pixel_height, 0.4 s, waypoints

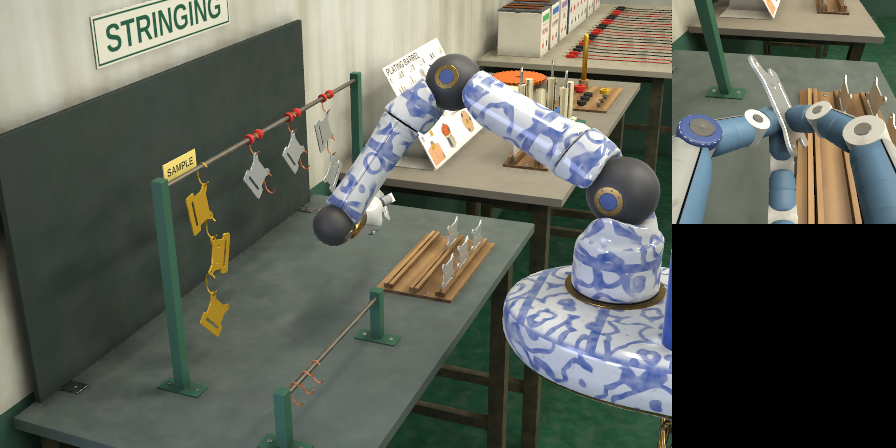R 59 691 1773, 34 22 91, 78 47 -40, 0, tips 0 -9 144, 8 5 144, -6 2 143. Base. Camera 855, -1 38 92, 100 4 0

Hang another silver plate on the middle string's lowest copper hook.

R357185211522479452499t500508496i487492492m511495493 B500500500
